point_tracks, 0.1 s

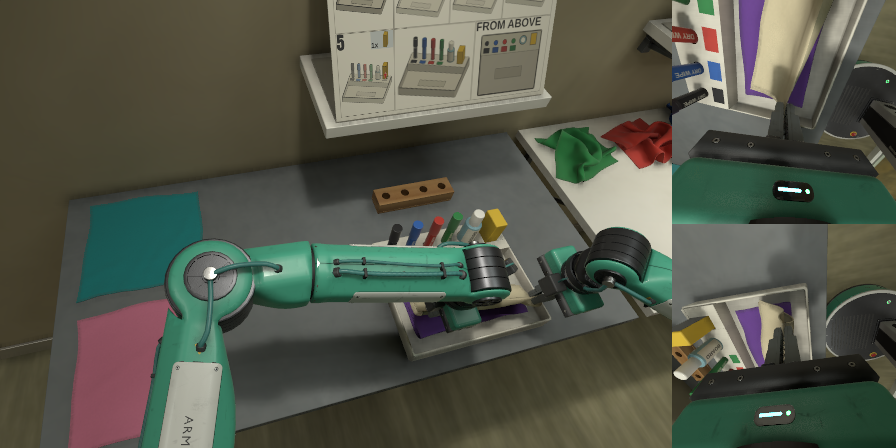R 393 140 781, -12 43 90, 25 89 -39, 3. L 187 163 766, -11 43 90, 24 88 -40, 3. Base. Camera 1601, 6 -57 -82
0: (577.2, 275.6, 0.674)
1: (534.1, 289.1, 0.786)
2: (539.4, 300.5, 0.777)
10: (456.6, 290.7, 0.659)
11: (434.8, 314.2, 0.761)
12: (430.6, 302.4, 0.771)
base: (0.000, 0.000, 0.000)

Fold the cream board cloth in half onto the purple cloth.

0: (578.3, 283.5, 0.675)
1: (534.9, 295.6, 0.787)
2: (540.5, 307.8, 0.777)
10: (457.2, 297.8, 0.661)
11: (435.4, 320.8, 0.763)
12: (431.0, 308.1, 0.773)
